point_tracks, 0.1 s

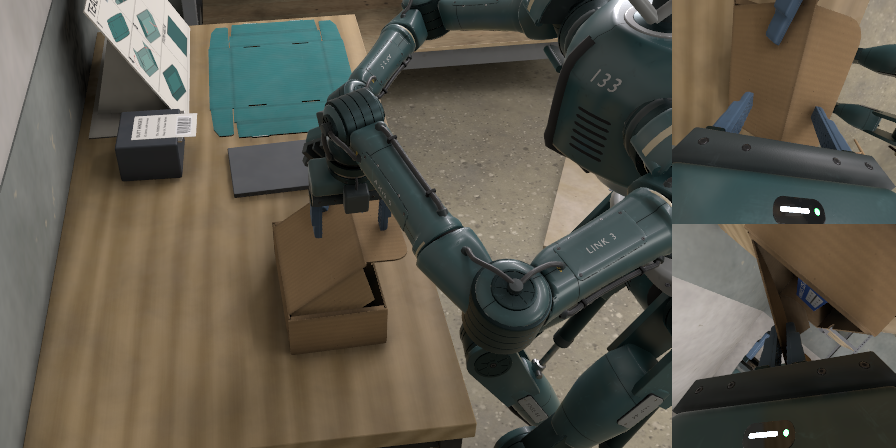R -14 -25 1350, -18 83 -52, 63 51 59, 9. L 20 0 1260, -1 62 78, 99 -12 10, 82. Base. Camera 970, -2 -77 -64
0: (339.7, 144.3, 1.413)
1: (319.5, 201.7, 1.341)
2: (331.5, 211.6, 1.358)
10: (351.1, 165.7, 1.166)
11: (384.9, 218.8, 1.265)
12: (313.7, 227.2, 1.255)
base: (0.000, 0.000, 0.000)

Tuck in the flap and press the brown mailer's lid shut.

0: (338.3, 143.5, 1.411)
1: (318.5, 201.3, 1.340)
2: (328.7, 209.7, 1.354)
10: (344.0, 182.8, 1.183)
11: (377.7, 233.7, 1.282)
12: (307.3, 242.2, 1.271)
